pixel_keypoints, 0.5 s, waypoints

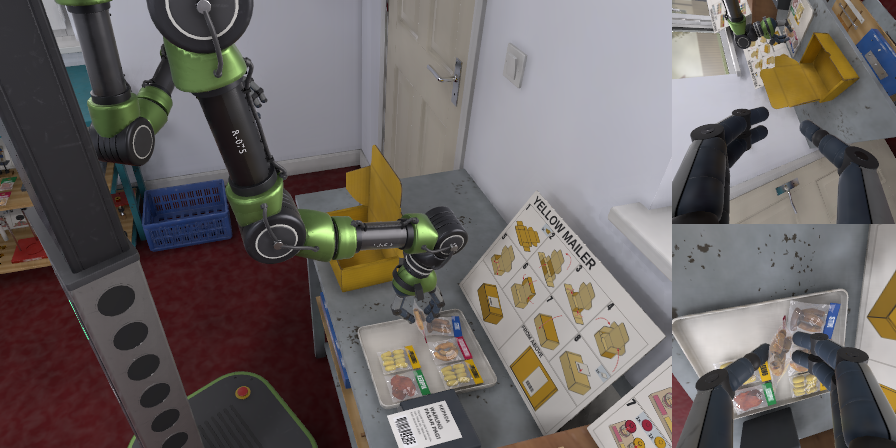R 184 198 1180, 21 74 64, 96 -27 -1, 20, tips 0 -21 145, 12 18 147, -12 16 147. L -196 -289 1345, 81 58 -9, -27 49 83, 34, tips 0 26 145, 12 -25 147, -12 -25 147. Base. Camera 977, -3 -77 -63

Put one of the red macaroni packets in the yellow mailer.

R571552491574611492583607492t500518493i500485495m500487495 L382285500419337502422312498t500500500i500501500m500501499 B500500500
